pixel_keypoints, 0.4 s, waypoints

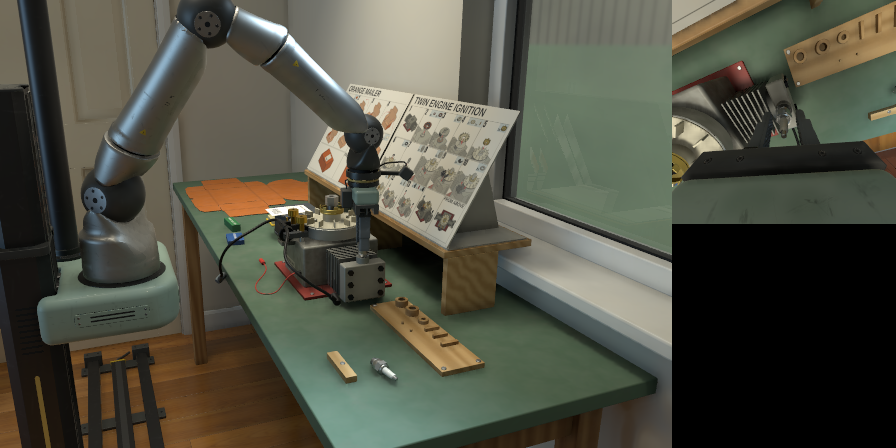R 55 37 1263, 0 96 29, 10 28 -95, 33. Base. Camera 539, 0 -96 -29

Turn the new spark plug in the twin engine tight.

R526441500526523488525527513 B500500500
